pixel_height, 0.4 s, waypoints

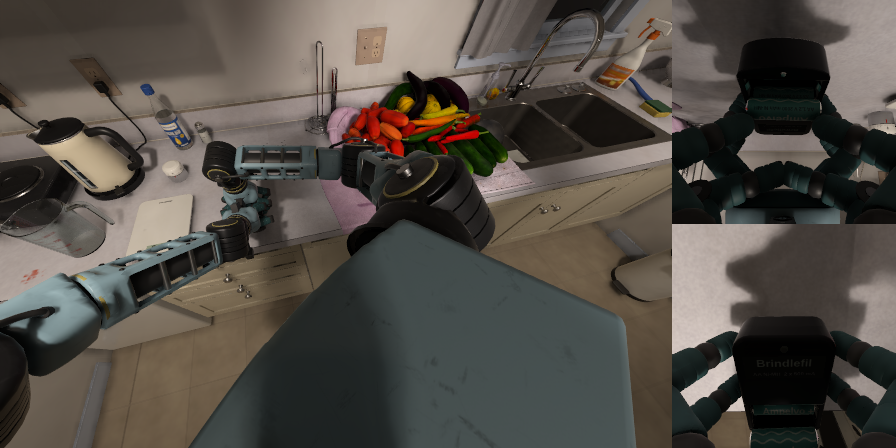R -256 554 406, -4 99 17, 97 0 24, 55, tips 19 -36 120, 19 36 121, -19 36 122, -19 -36 121. L -247 519 368, -19 64 74, -97 -1 -24, 36, tips 19 25 109, 19 -27 111, -19 -5 107, -19 5 107. Camera 615, 0 84 54, 100 0 0

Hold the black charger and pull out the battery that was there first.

R252204062500500500485t499531488i500455474m500455473r500544474 L246218093500500500485t500489494i500518489m500510492r500491492
